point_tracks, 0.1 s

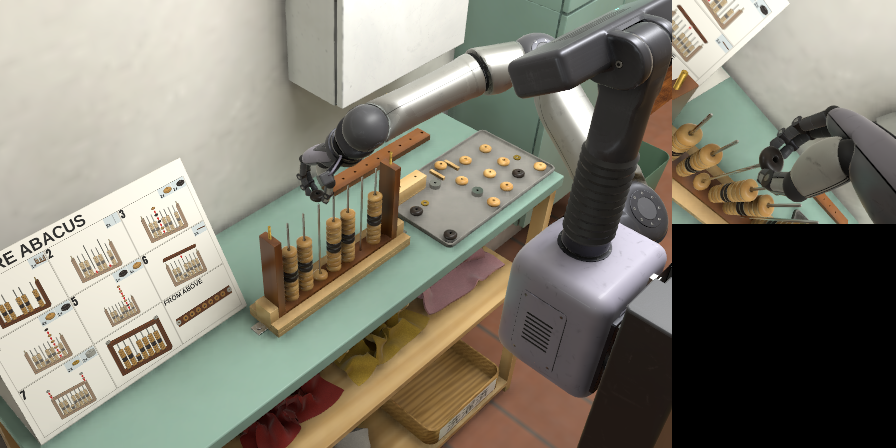R -31 -53 1347, 1 75 66, -69 -48 54, 21, tips 12 22 104, 20 56 105, 5 55 105, -8 35 50. Base. Camera 1086, 0 -75 -66
0: (315.3, 134.1, 1.268)
1: (325.1, 197.4, 1.336)
2: (308.6, 186.4, 1.359)
3: (0.012, 0.022, 0.104)
4: (0.020, 0.056, 0.105)
5: (0.005, 0.055, 0.105)
6: (-0.008, 0.035, 0.050)
base: (0.000, 0.000, 0.000)

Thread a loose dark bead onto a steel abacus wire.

0: (316.0, 137.1, 1.273)
1: (322.7, 198.0, 1.345)
2: (312.2, 191.0, 1.360)
3: (0.013, 0.027, 0.103)
4: (0.019, 0.052, 0.105)
5: (0.005, 0.054, 0.104)
